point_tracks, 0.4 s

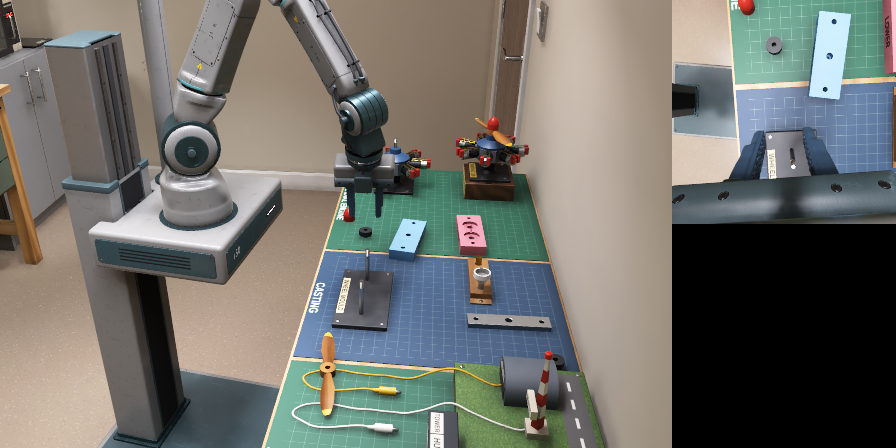R 58 -28 1317, 4 75 66, 99 3 -10, 40. Base. Camera 1530, -1 -89 -47
0: (363.3, 159.3, 1.237)
1: (349.0, 208.2, 1.320)
2: (379.6, 209.0, 1.314)
base: (0.000, 0.000, 0.000)

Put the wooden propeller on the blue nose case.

0: (352.8, 178.9, 1.154)
1: (337.4, 233.6, 1.228)
2: (370.3, 234.0, 1.224)
